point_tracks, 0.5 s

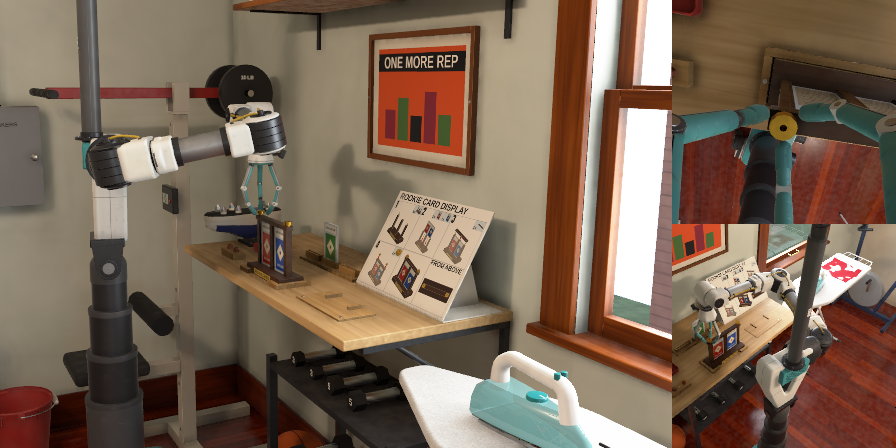R -230 -42 2366, -1 98 19, 15 19 -97, 31, tips 0 -22 200, 19 11 200, -20 11 199. Base. Camera 590, 1 -98 -19
0: (259.8, 170.6, 2.344)
1: (259.7, 208.1, 2.391)
2: (260.6, 210.9, 2.341)
3: (0.000, -0.022, 0.200)
4: (0.019, 0.011, 0.200)
5: (-0.020, 0.011, 0.199)
base: (0.000, 0.000, 0.000)

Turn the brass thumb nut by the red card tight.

0: (259.5, 170.6, 2.343)
1: (260.2, 208.7, 2.378)
2: (259.5, 210.1, 2.354)
3: (0.000, -0.007, 0.197)
4: (0.003, 0.002, 0.195)
5: (-0.005, 0.003, 0.196)
